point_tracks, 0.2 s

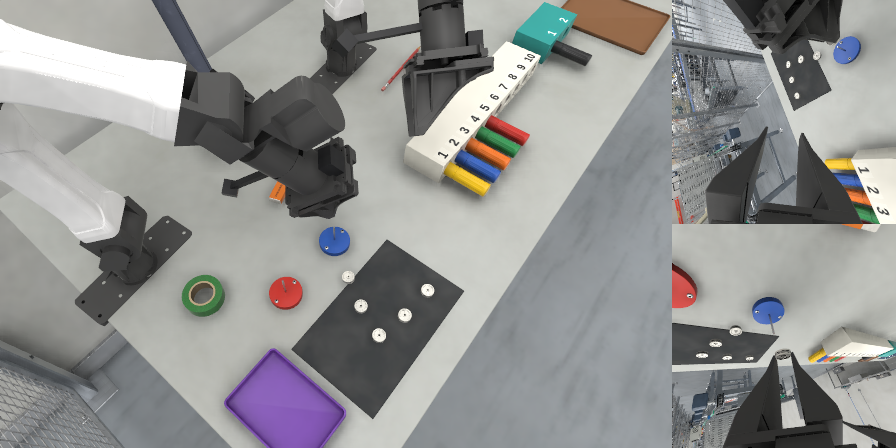R -14 -24 656, 60 31 74, -4 -91 42, 19. L 108 -131 593, 11 98 18, -1 -18 98, 41. Camera 1492, -1 -53 -85
0: (269.3, 176.2, 0.568)
1: (326.4, 218.9, 0.648)
2: (325.5, 195.8, 0.664)
10: (407.5, 33.0, 0.572)
11: (410.8, 127.1, 0.623)
12: (419.2, 125.3, 0.563)

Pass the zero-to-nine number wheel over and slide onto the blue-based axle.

0: (267.6, 177.3, 0.579)
1: (326.9, 218.1, 0.656)
2: (324.8, 198.1, 0.672)
